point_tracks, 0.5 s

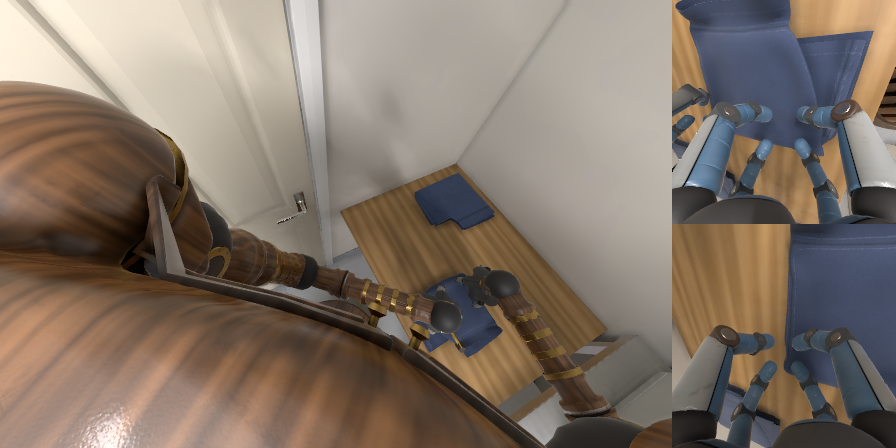R 552 246 883, 32 27 91, -90 -22 38, 42, tips 0 -32 176, 30 0 175, 0 29 175, -29 0 175. L 376 318 847, 32 26 91, -30 94 -17, 58, tips 0 38 178, 37 0 179, 0 -39 178, -37 0 179. Base. Camera 971, 0 -45 -90
0: (483.8, 284.9, 0.774)
1: (484.2, 288.1, 0.871)
2: (466.4, 283.0, 0.895)
3: (0.000, -0.032, 0.176)
4: (0.030, 0.000, 0.175)
5: (0.000, 0.029, 0.175)
6: (-0.029, 0.000, 0.175)
10: (437.3, 309.9, 0.738)
11: (432.0, 317.5, 0.840)
12: (436.7, 296.9, 0.853)
13: (0.000, 0.038, 0.178)
14: (0.037, 0.000, 0.179)
15: (0.000, -0.039, 0.178)
16: (-0.037, 0.000, 0.179)
base: (0.000, 0.000, 0.000)

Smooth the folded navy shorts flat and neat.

0: (482.3, 290.6, 0.780)
1: (482.0, 292.7, 0.879)
2: (465.8, 287.8, 0.900)
3: (0.000, -0.028, 0.179)
4: (0.027, 0.000, 0.179)
5: (0.000, 0.028, 0.179)
6: (-0.026, 0.000, 0.179)
10: (437.5, 315.0, 0.745)
11: (432.5, 319.4, 0.850)
12: (436.3, 303.3, 0.860)
13: (0.000, 0.030, 0.178)
14: (0.027, 0.000, 0.179)
15: (0.000, -0.029, 0.179)
16: (-0.027, 0.000, 0.179)
